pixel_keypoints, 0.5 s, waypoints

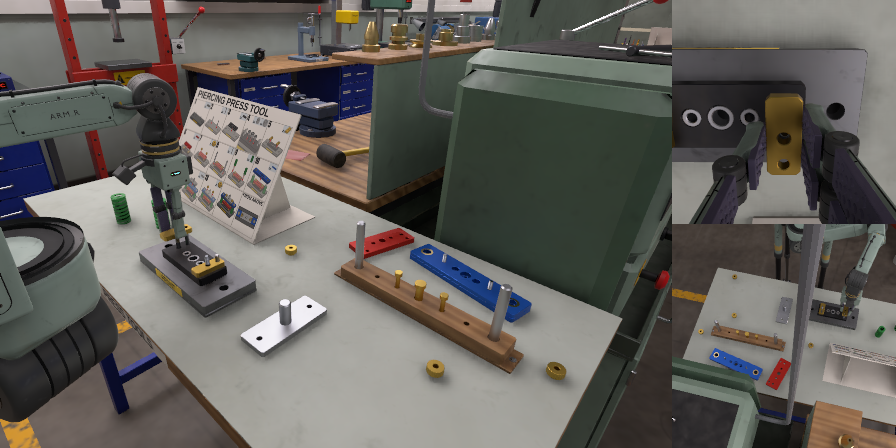R -313 4 817, -2 88 47, -72 -34 60, 24. Base. Camera 485, 2 -88 -47

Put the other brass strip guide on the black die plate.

R330423507343511515338506499
